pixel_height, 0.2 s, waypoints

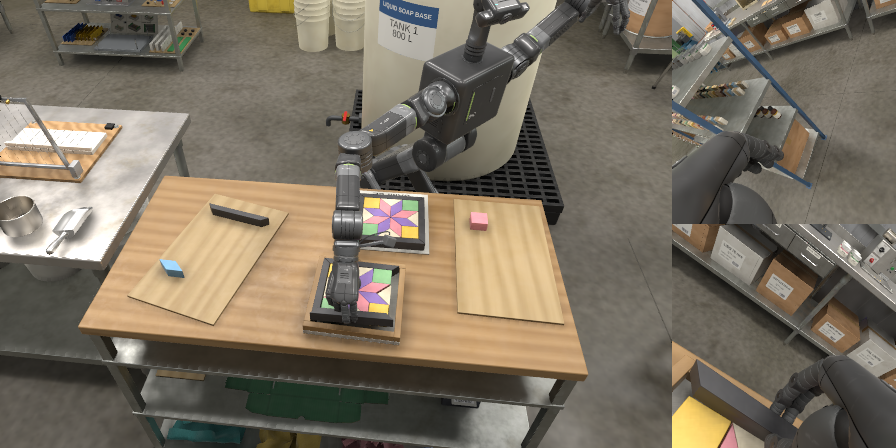R 30 1025 768, 5 100 -3, -14 -2 -99, 14, tips 16 33 124, 24 61 125, 7 61 126, -10 43 56, -22 42 51. L 813 649 1582, 0 100 0, -66 0 75, 96, tips 15 12 123, 21 -106 124, 4 -106 125, -13 -107 122, -28 -104 102. Base. Camera 1100, -1 69 73, 100 1 0

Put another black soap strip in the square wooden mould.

R350311075500500502486t502519493i498490497m499490495r500500500l501500500 L599023452 B500500500
